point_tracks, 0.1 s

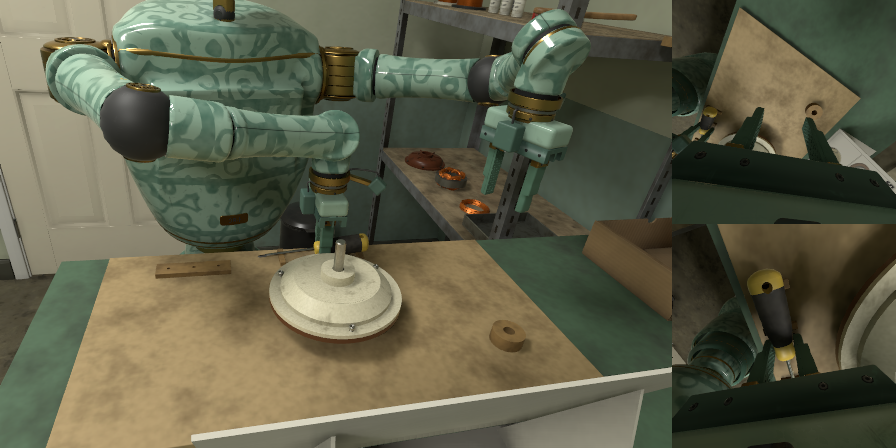R -24 43 826, -9 87 48, 22 49 -84, 26. L 257 -45 683, -9 87 49, 54 45 -71, 55. Base. Camera 471, 9 -87 -48
0: (327.2, 186.8, 0.768)
1: (319.2, 239.9, 0.845)
2: (324.2, 253.5, 0.806)
10: (528.3, 115.5, 0.624)
11: (525.3, 204.0, 0.657)
12: (485.4, 183.9, 0.709)
base: (0.000, 0.000, 0.000)

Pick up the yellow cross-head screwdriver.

0: (327.2, 187.1, 0.768)
1: (320.5, 243.8, 0.835)
2: (322.7, 249.7, 0.818)
10: (528.3, 115.7, 0.624)
11: (525.3, 204.2, 0.656)
12: (485.4, 184.0, 0.709)
